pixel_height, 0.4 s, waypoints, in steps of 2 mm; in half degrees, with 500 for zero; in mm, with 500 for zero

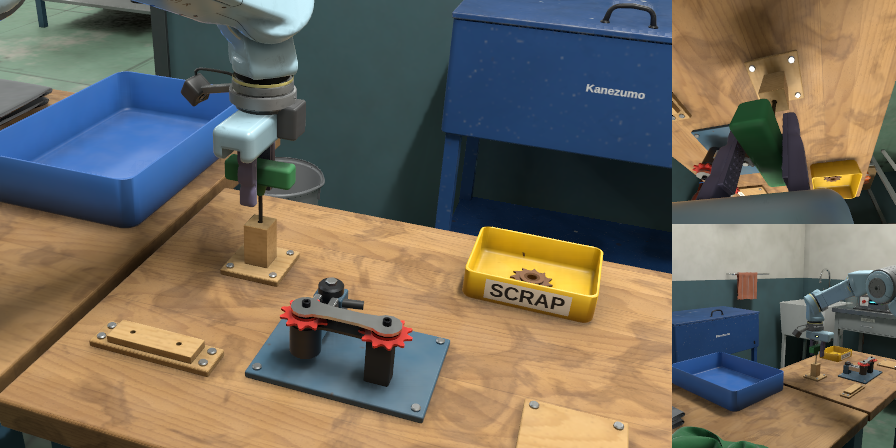R -67 367 761, -1 100 0, 32 0 95, 33. Camera 1272, 2 48 88, 100 -4 0

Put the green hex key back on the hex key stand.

R262179452500501500501
